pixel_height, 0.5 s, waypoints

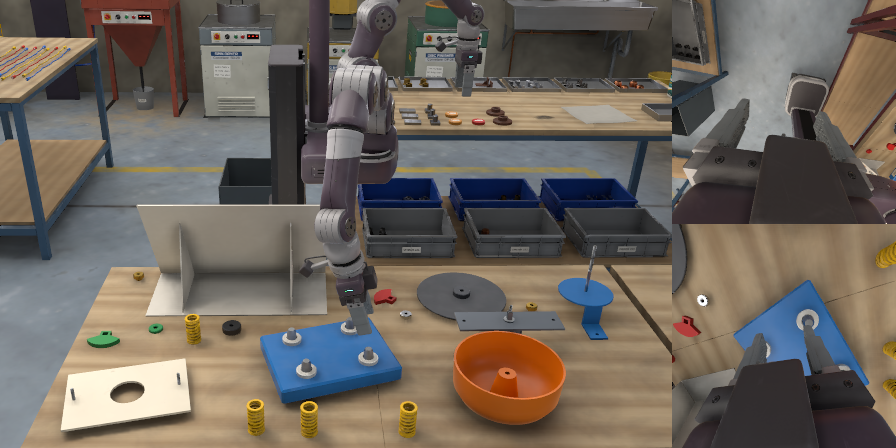R 71 799 1169, 28 96 4, -10 7 -99, 54. L 407 581 2124, 0 100 0, 5 0 -100, 94. Base. Camera 914, 1 45 89, 100 -2 0

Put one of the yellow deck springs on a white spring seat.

R385342128490576511500 L462087333 B500500500
